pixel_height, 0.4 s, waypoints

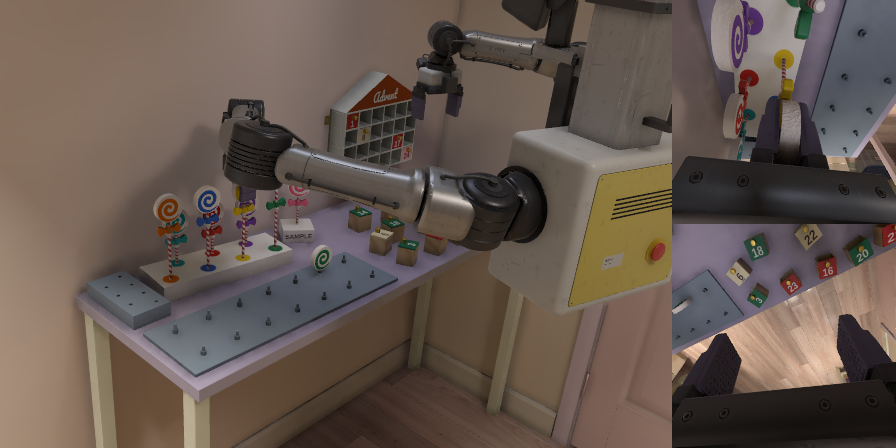R 269 416 1624, 0 100 0, 87 0 50, 94. L -159 571 1404, 0 100 0, 65 0 -76, 12. Base. Camera 764, 3 41 91, 100 -7 0

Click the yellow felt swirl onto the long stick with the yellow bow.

R434111348 L243194191501500500499 B500500500
